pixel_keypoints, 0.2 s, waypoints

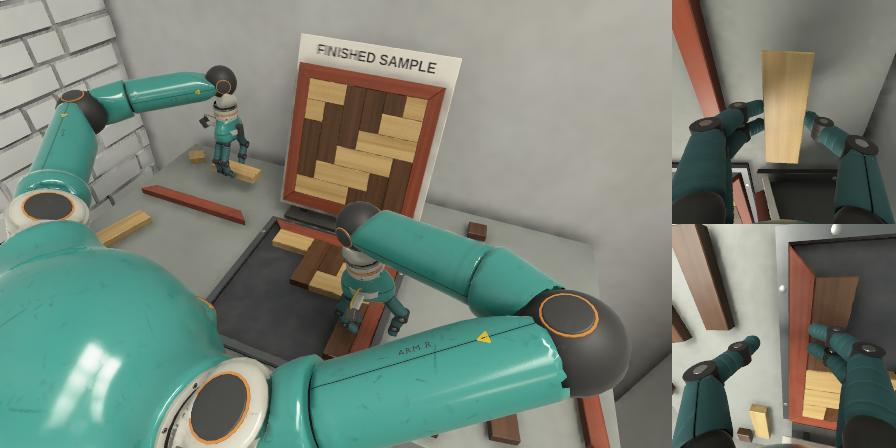R 68 185 721, 14 78 61, -93 -11 35, 53, tips 0 -36 145, 12 35 147, -12 34 146. L -276 -157 1081, -3 75 66, 42 -59 69, 39, tips 0 29 145, 12 -28 146, -12 -27 147. Base. Camera 680, 3 -75 -66

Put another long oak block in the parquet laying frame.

R576607460595679471550666466t500500500i500500500m500500500 L397372451409427450399440458t500486496i500511497m500511497 B500500500
